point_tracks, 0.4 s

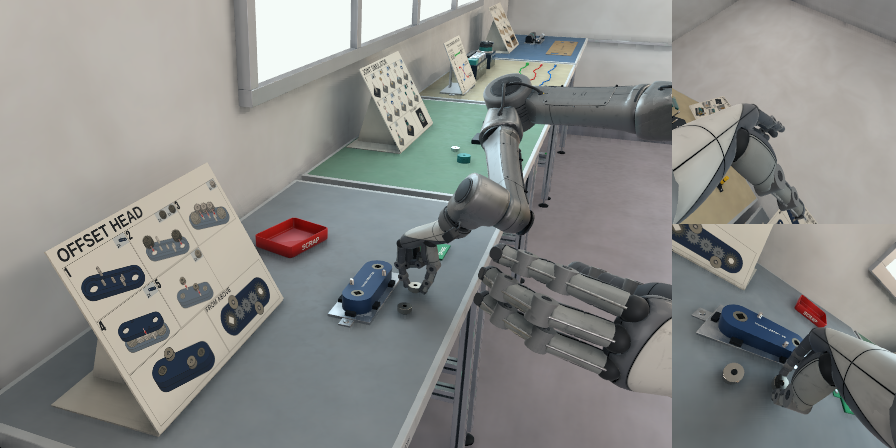R 155 118 1337, -3 91 41, -78 -27 56, 11, tips 15 31 134, 17 68 135, 7 48 68, -11 46 60. L 165 34 527, -62 -41 67, 73 3 69, 104, tips 9 10 133, 25 -112 135, 6 -113 135, -11 -113 131. Base. Camera 654, 1 -92 -39
0: (418.5, 227.2, 1.288)
1: (420.5, 285.1, 1.328)
2: (407.3, 280.1, 1.345)
3: (0.015, 0.031, 0.134)
4: (0.017, 0.068, 0.135)
5: (0.007, 0.048, 0.068)
6: (-0.011, 0.046, 0.060)
10: (697.8, 348.7, 0.446)
11: (584.7, 265.0, 0.569)
12: (502.5, 267.7, 0.485)
13: (0.009, 0.010, 0.133)
14: (0.025, -0.112, 0.135)
15: (0.006, -0.113, 0.135)
16: (-0.011, -0.113, 0.131)
base: (0.000, 0.000, 0.000)

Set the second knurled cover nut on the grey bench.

0: (418.6, 231.1, 1.291)
1: (418.3, 287.9, 1.334)
2: (409.7, 284.6, 1.345)
3: (0.017, 0.047, 0.130)
4: (0.019, 0.055, 0.131)
10: (699.0, 348.8, 0.446)
11: (585.5, 265.0, 0.569)
12: (503.5, 267.5, 0.484)
